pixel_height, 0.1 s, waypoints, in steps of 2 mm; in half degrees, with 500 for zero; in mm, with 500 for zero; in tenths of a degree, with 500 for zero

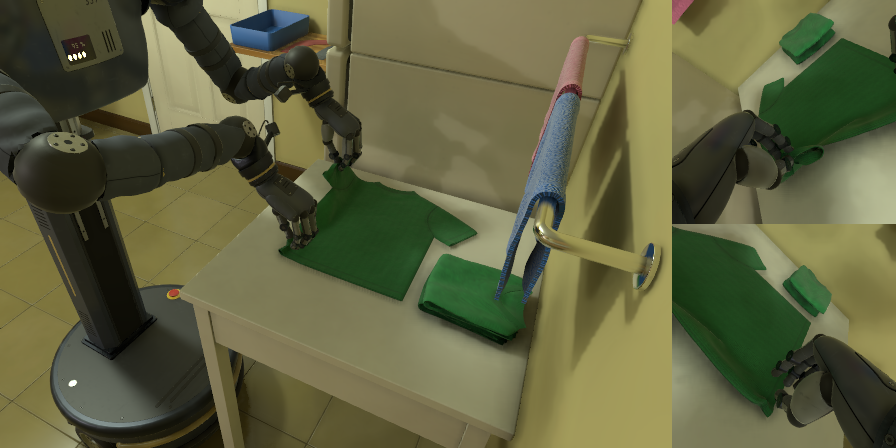R -55 574 702, 0 100 -1, 94 0 -35, 11, tips 11 34 120, 26 62 128, 3 59 126, -12 59 122, -28 60 109. L 25 527 904, 0 100 0, -88 0 48, 0, tips 16 -46 121, 23 -58 125, 5 -56 124, -12 -53 122, -27 -55 109. Base. Camera 1422, 2 61 79, 100 -4 0

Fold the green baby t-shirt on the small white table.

R294233424500501500506t502497502i497503501m500504499r500504500l500504500 L342161450500500500500t503476486i496517493m500506497r500500500l500499500
